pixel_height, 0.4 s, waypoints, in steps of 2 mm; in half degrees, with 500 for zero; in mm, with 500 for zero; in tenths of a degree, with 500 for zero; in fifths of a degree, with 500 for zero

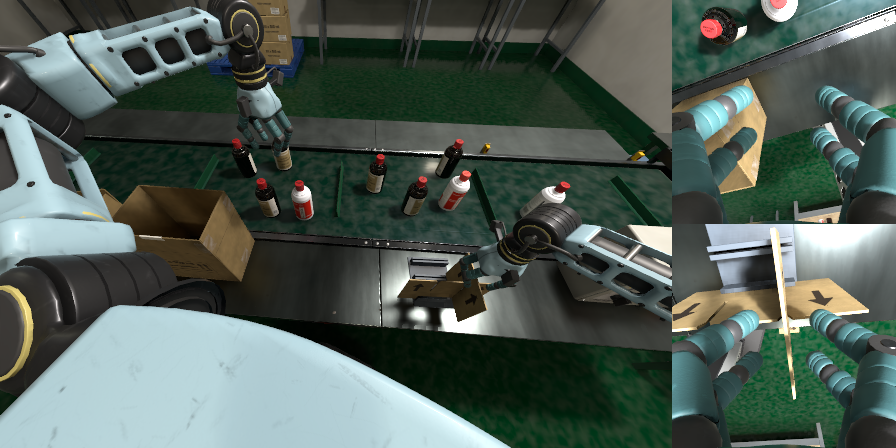R 350 533 198, 1 100 -2, 99 -1 -15, 36, tips 19 -26 131, 19 26 131, -19 26 131, -19 -26 131. L -158 338 460, 0 100 0, 91 0 -42, 44, tips 19 30 131, 19 -30 131, -19 -30 131, -19 30 131. Base. Head 25 56. Camera 1481, 0 83 56, 100 0 0

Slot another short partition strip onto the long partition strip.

R474274482501566501501t500500500i500500500m500500500r500500500 L269142572500500500501t500500499i500500500m500500500r500500500 B500500500
